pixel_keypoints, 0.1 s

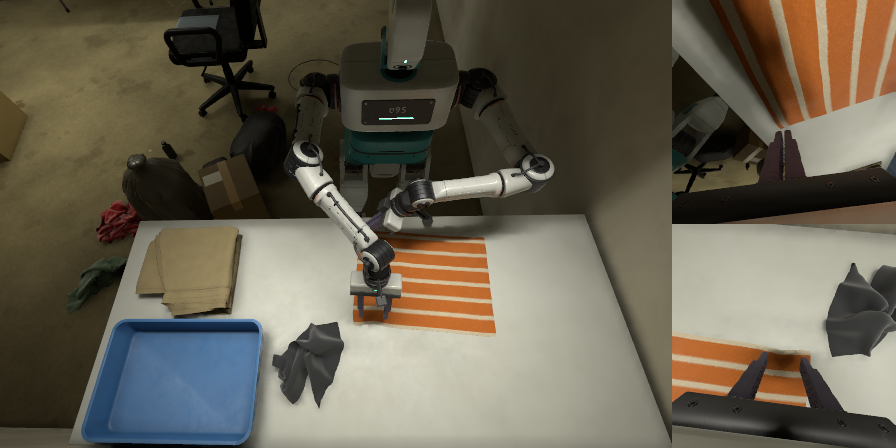R 107 254 992, 4 70 71, -99 -5 10, 58. L 103 11 1123, -46 35 81, -28 82 -51, 4. Base. Camera 1869, -5 -48 -88

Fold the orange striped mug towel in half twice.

R544590489554629488530627487 L556477485534507483538495489 B500500500
